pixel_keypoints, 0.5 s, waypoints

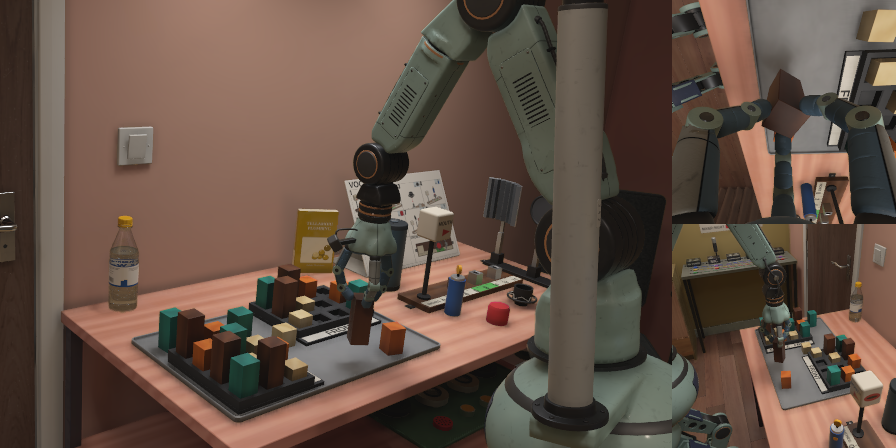R 51 133 1387, -11 95 28, -20 -30 93, 32, tips 0 -22 145, 23 12 145, -22 12 146. Base. Camera 646, 11 -95 -28

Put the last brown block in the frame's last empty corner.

R514444600504533605510526592t500508497i485493494m515493494 B500500500
